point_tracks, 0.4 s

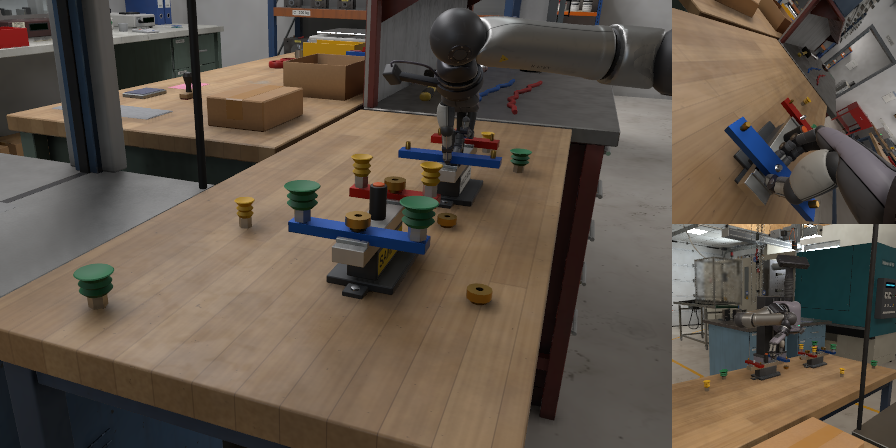R 172 -108 932, -3 93 36, 36 -33 87, 19, tips 12 25 104, 20 56 105, 5 56 104, -8 35 47. Base. Camera 1204, 2 -93 -37
0: (456.2, 71.2, 0.888)
1: (445.6, 154.9, 0.915)
2: (450.7, 149.1, 0.949)
3: (0.012, 0.025, 0.104)
4: (0.020, 0.056, 0.105)
5: (0.005, 0.056, 0.104)
6: (-0.008, 0.035, 0.047)
base: (0.000, 0.000, 0.000)

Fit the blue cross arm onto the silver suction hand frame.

0: (456.1, 73.0, 0.889)
1: (446.5, 155.3, 0.923)
2: (449.6, 151.7, 0.943)
3: (0.013, 0.039, 0.099)
4: (0.019, 0.048, 0.103)
5: (0.005, 0.049, 0.102)
